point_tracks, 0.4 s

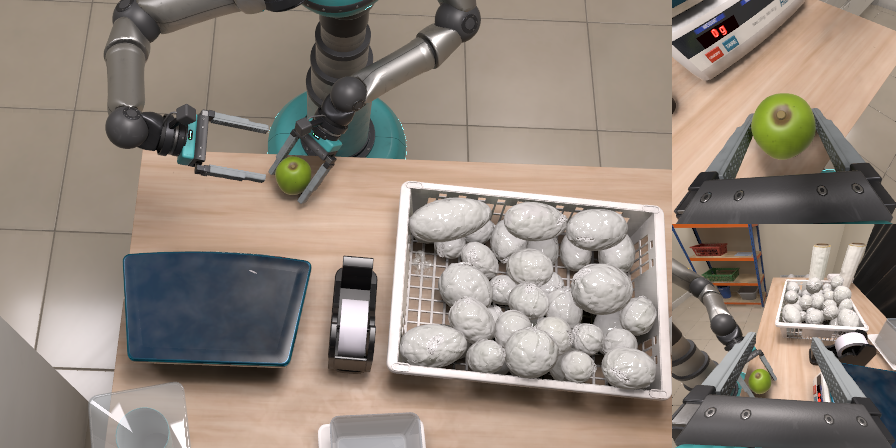R -132 -123 1582, 92 15 37, -3 95 -31, 80. L -95 -83 1855, -52 72 46, -69 -67 27, 77. Camera 1709, 2 -39 -92
0: (190.6, 138.9, 1.537)
1: (260.0, 125.2, 1.597)
2: (256.7, 179.0, 1.567)
10: (318.6, 136.9, 1.800)
11: (272.2, 166.3, 1.868)
12: (304.4, 198.1, 1.842)

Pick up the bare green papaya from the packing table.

10: (318.5, 136.9, 1.800)
11: (272.8, 167.0, 1.868)
12: (303.6, 197.3, 1.842)
